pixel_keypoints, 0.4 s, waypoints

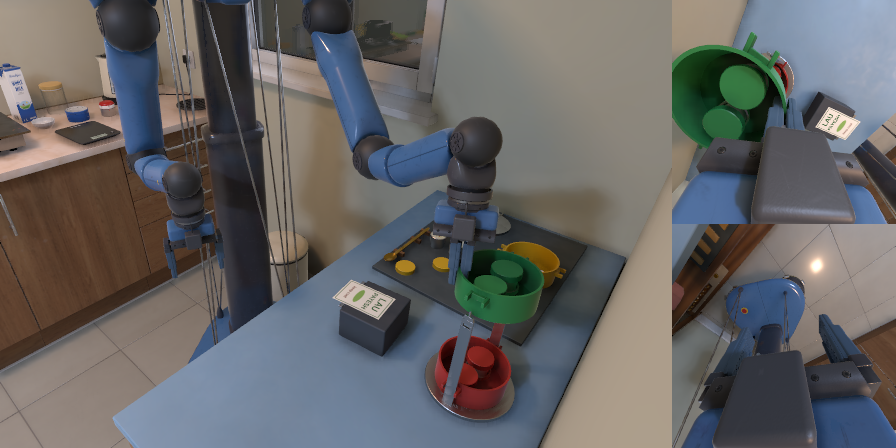R -322 98 1024, -3 85 53, -93 18 -32, 94. L 206 87 738, -3 95 31, -94 -13 31, 7. Base. Camera 716, 3 -85 -53

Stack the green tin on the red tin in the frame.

R354496500 L620557575604644575615648579 B500500500
